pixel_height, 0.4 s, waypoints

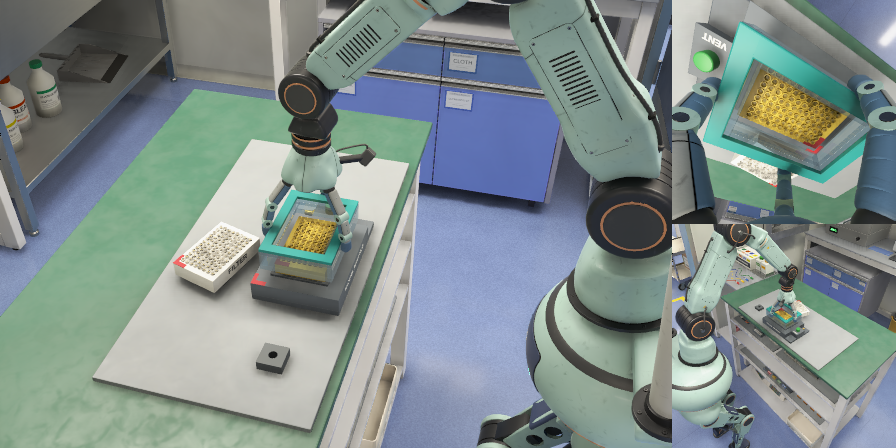R -47 797 967, -2 100 1, -29 0 -96, 132, tips 0 -71 149, 66 37 148, -64 38 148. Base. Camera 901, -1 64 77, 100 1 0

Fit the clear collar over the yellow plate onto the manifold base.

R313225093500500500485t500512502i470490504m528490504 B500500500
